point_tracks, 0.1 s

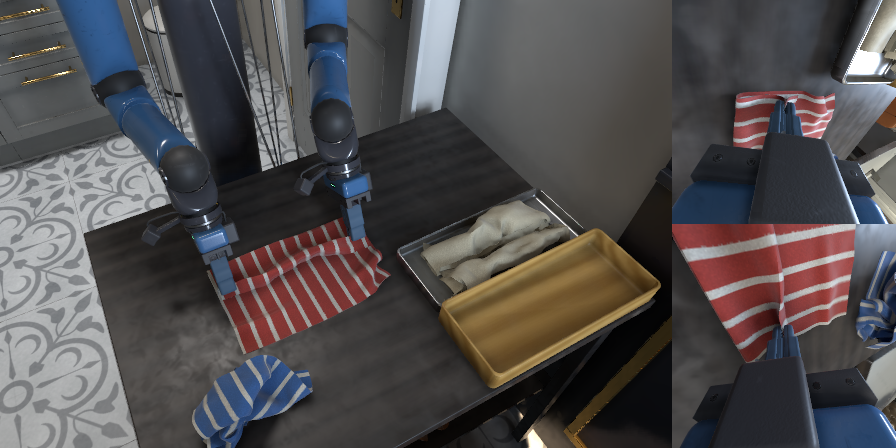R -195 108 920, 21 88 43, 41 32 -85, 3. L 38 15 998, 20 88 43, 41 32 -85, 3. Base. Camera 790, -1 -65 -76
0: (204.1, 224.6, 0.868)
1: (223.8, 281.2, 0.930)
2: (226.8, 286.5, 0.911)
10: (342.7, 173.6, 0.947)
11: (357.6, 232.9, 0.989)
12: (352.4, 229.0, 1.008)
base: (0.000, 0.000, 0.000)

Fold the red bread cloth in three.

0: (204.8, 224.9, 0.863)
1: (223.1, 278.7, 0.933)
2: (226.5, 285.4, 0.913)
10: (343.4, 173.9, 0.942)
11: (356.4, 232.3, 0.991)
12: (350.6, 227.2, 1.011)
